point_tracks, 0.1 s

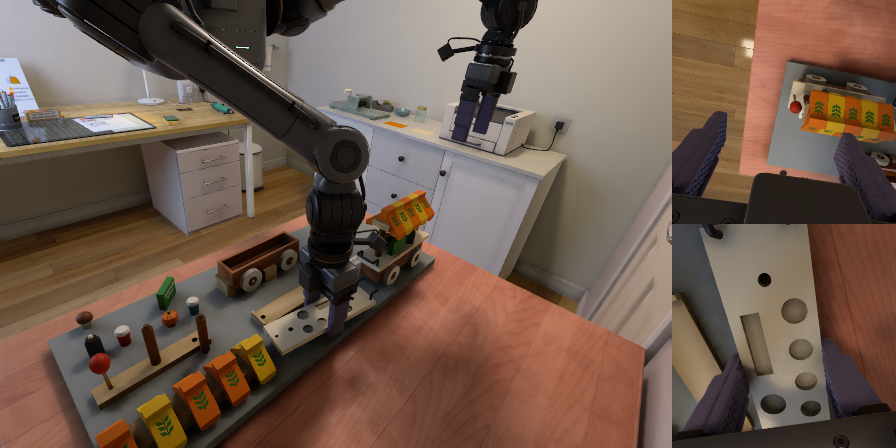R -22 156 584, -10 85 51, 62 45 -64, 59. L 271 -187 671, -9 86 51, -66 33 -67, 94. Base. Camera 486, 9 -86 -51
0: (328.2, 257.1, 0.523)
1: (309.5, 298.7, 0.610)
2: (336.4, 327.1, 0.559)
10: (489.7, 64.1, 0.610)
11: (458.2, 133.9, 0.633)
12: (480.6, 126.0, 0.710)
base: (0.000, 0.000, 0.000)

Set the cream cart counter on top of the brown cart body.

0: (326.4, 241.5, 0.515)
1: (311.2, 286.7, 0.601)
2: (331.2, 312.6, 0.552)
10: (489.7, 64.0, 0.610)
11: (458.2, 133.9, 0.633)
12: (480.6, 126.0, 0.710)
